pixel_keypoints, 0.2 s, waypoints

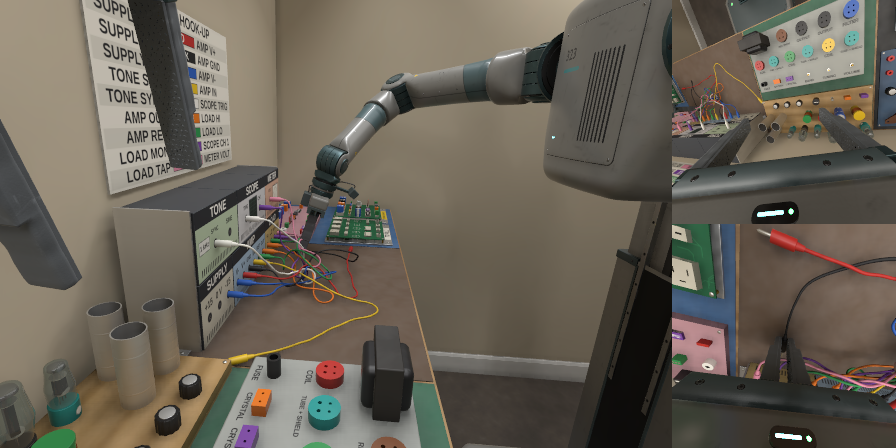R -96 68 1018, -34 91 25, 3 28 -96, 11. L -137 -19 241, -3 81 58, -17 57 -81, 128. Base. Camera 367, 3 -96 -28

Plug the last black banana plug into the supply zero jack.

R494462492480519487479522497 L218140497205568499351390498 B500500500
